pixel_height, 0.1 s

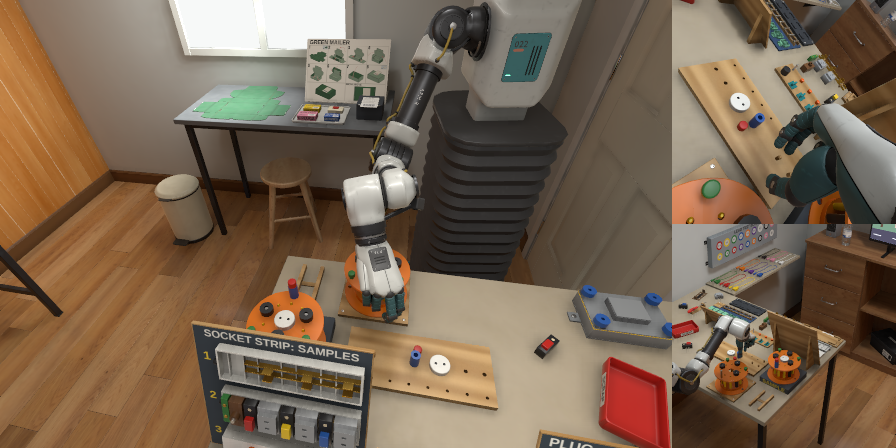R 78 569 416, 0 100 1, 26 1 -97, 31, tips 15 24 125, 24 70 125, 6 70 125, -10 40 66, -21 39 60. Base. Camera 685, -2 65 76, 100 4 0

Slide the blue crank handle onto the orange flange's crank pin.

R399324093499490501501t500500500i500499500m500499500r500500500l500500500 B500500500
